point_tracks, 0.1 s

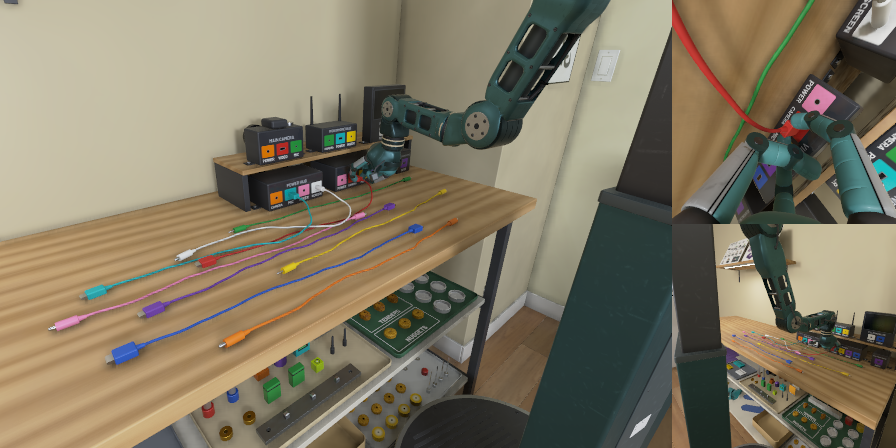R 74 -131 1085, -49 41 77, -47 -87 17, 27, tips 0 29 107, 16 9 152, -15 9 151. Base. Camera 370, 1 -91 -42
0: (384.4, 155.9, 0.993)
1: (364.0, 185.2, 1.081)
2: (356.4, 171.7, 1.089)
3: (0.000, 0.029, 0.107)
4: (0.016, 0.009, 0.152)
5: (-0.015, 0.009, 0.151)
base: (0.000, 0.000, 0.000)

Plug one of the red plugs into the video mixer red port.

0: (381.8, 155.6, 0.999)
1: (360.3, 182.2, 1.089)
2: (355.3, 173.0, 1.094)
3: (0.000, 0.029, 0.106)
4: (-0.004, -0.002, 0.140)
5: (0.004, -0.002, 0.140)
